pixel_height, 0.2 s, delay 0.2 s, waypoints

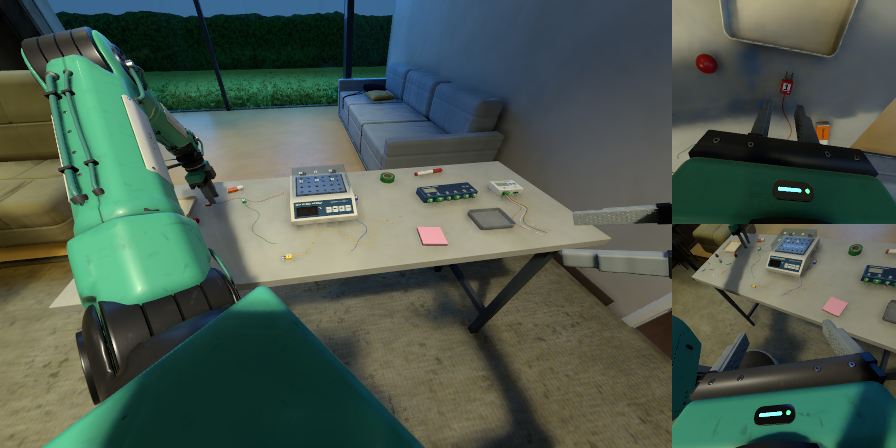R 332 216 214, -60 57 56, 72 7 69, 110. L -455 484 681, 11 99 0, -16 2 99, 33. Camera 515, 0 67 74, 100 0 0

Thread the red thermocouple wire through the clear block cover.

R580235299500500500500 L206181094500499501506
